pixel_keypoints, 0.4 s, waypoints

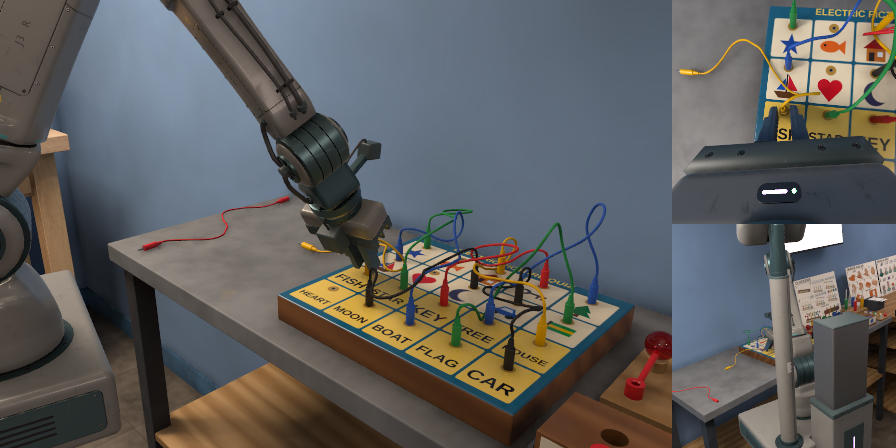R 43 54 843, 32 64 70, 81 20 -54, 16. Base. Camera 1222, 0 -94 -34

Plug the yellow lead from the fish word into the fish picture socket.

R496430466509518466531527465 B500500500
